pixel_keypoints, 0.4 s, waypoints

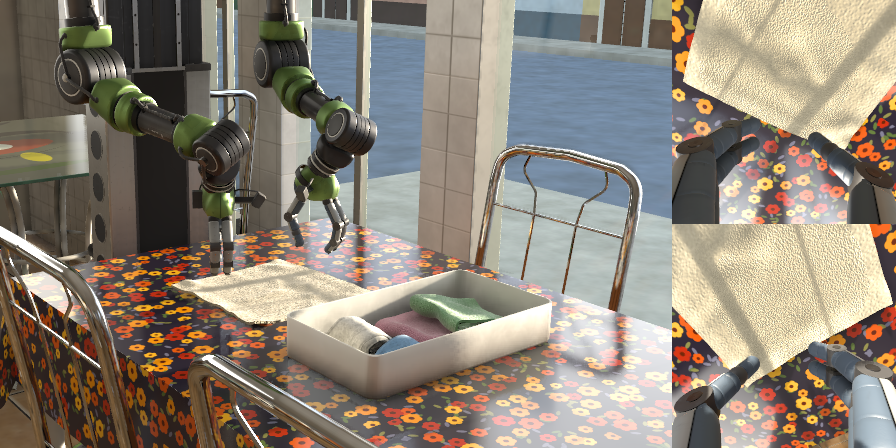R -213 67 1794, -2 96 26, 21 26 -94, 53, tips 0 -35 146, 12 34 147, -12 34 147. L -40 35 1924, -2 96 26, -90 -13 42, 52, tips 0 35 146, 12 -34 146, -12 -34 146. Base. Camera 1391, 2 -96 -26

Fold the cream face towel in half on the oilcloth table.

R388491494378579490400593498t500500500i500500500m500501500 L483465498472549501493560492t500500499i500500500m500500500 B500500500
